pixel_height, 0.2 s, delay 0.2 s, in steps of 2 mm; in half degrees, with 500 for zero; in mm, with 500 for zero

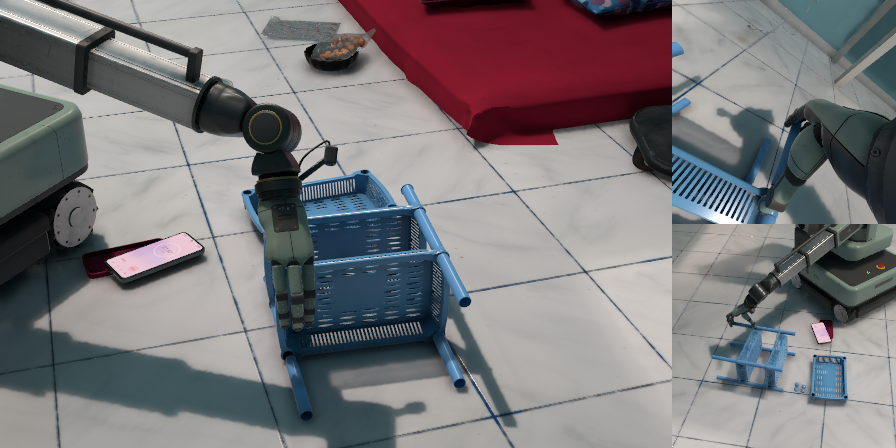R -62 827 1196, -1 100 6, 17 6 -98, 96, tips 16 -22 118, 21 103 124, 4 117 118, -12 108 121. Camera 989, -1 51 86, 100 1 0

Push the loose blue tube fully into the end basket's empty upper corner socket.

R297292082499500500475t499530507i499481505m500482506r500495500
